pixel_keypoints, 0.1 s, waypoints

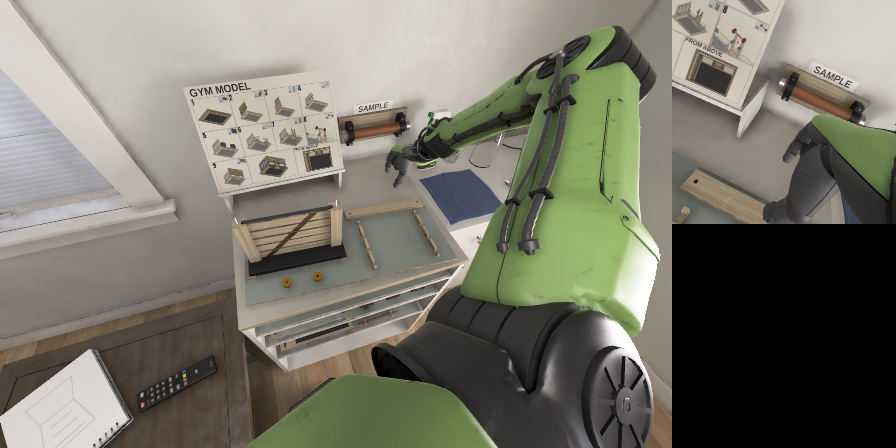R 177 -152 786, -19 64 74, -23 -77 60, 36, tips 15 11 124, 15 82 125, 6 44 75, -10 40 66. Base. Head -33 52. Camera 701, 0 -62 -79

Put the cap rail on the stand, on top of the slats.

R567395545556450540549432538t500500500i500500500m500500498r500500500 B500500500 E504500
